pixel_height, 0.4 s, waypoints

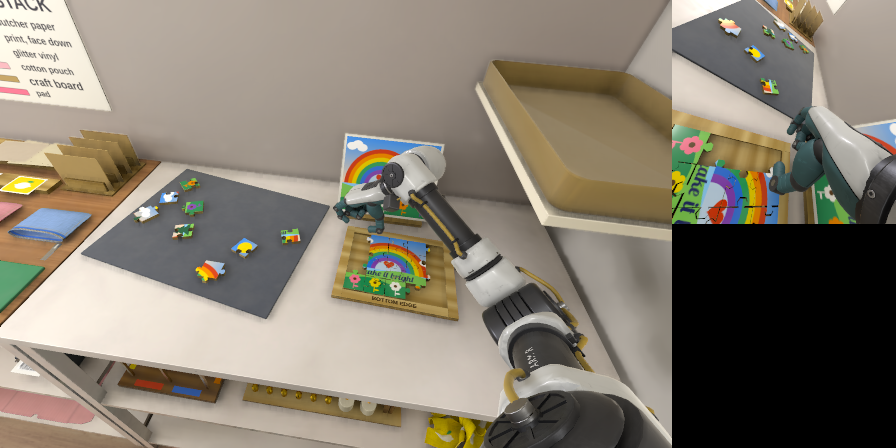R 80 527 557, 1 100 -1, -89 1 46, 30, tips 16 16 107, 16 78 108, 6 44 74, -10 40 66, -21 39 60. Base. Head -35 38. Camera 579, 3 68 73, 100 -5 0

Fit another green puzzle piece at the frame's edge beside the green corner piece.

R341225056501563500499t500500500i500500500m500500500r500500500l500500500 B500500500
